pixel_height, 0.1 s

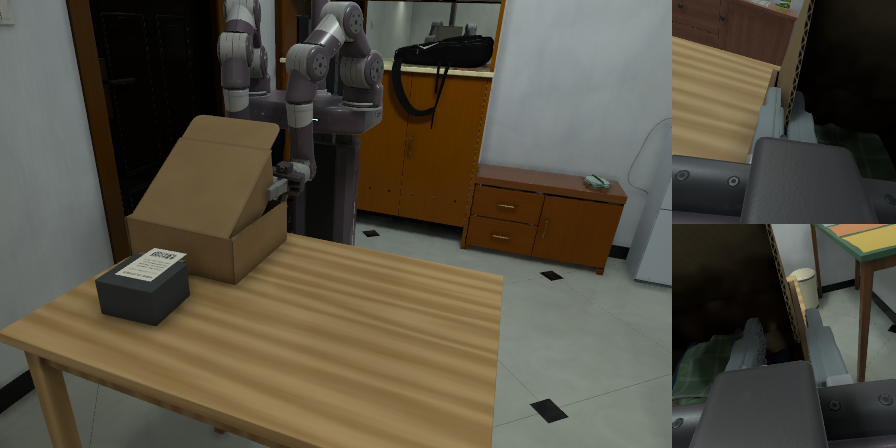R -357 362 1096, -39 6 -92, -92 4 39, 37. L -146 364 987, -30 -1 -95, -95 -8 30, 7. Base. Camera 510, 2 41 91, 100 -4 0

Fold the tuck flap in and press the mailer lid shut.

R197166157508495503500 L266192145502500500499 B500500500
